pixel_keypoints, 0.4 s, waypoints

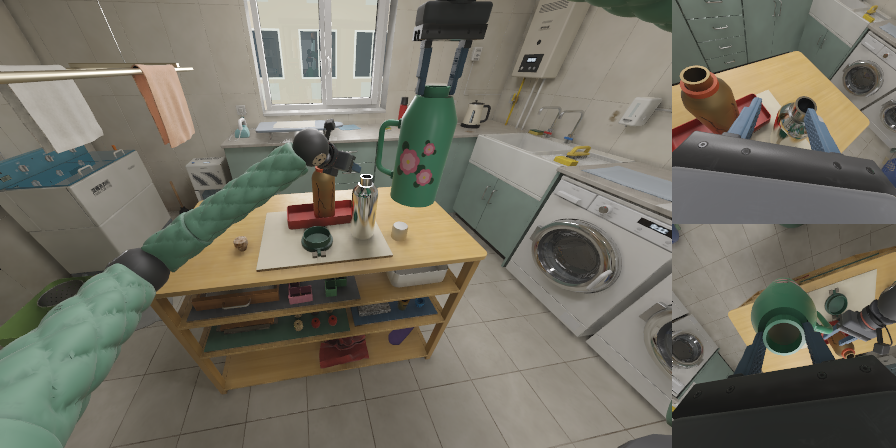R 198 -270 445, 0 81 58, -100 3 -4, 51. L 40 -184 723, 48 0 87, 83 33 -46, 60. Base. Head -8 35. Camera 572, 0 -81 -58

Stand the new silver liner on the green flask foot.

R617170498614295498584295499 L503412476532431474511421479 B500500500
